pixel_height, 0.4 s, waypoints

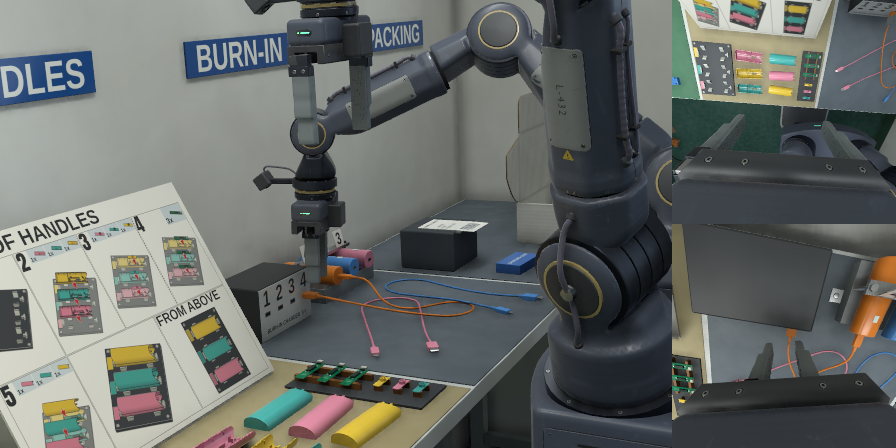R -54 403 1494, -4 100 0, 25 1 97, 31. L -7 128 1102, 0 100 0, 50 0 87, 110. Base. Camera 488, -1 21 98, 100 6 0

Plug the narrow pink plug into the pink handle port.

R329278083500440498500 L335125360 B500500500
